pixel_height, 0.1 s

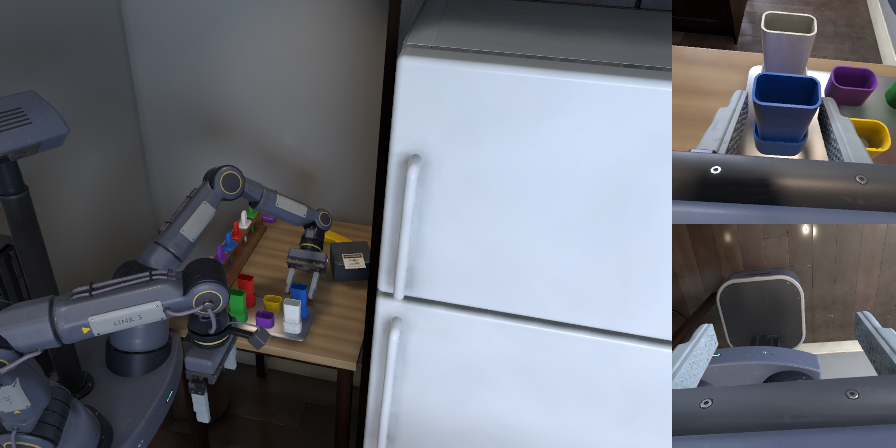R -182 783 685, 0 100 0, -21 0 -98, 110. L -71 1029 1248, -19 50 -84, -97 0 22, 56. Base. Camera 1114, 2 54 84, 100 -3 0

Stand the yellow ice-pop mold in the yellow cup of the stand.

R216387332500500500500 L299289092 B500500500
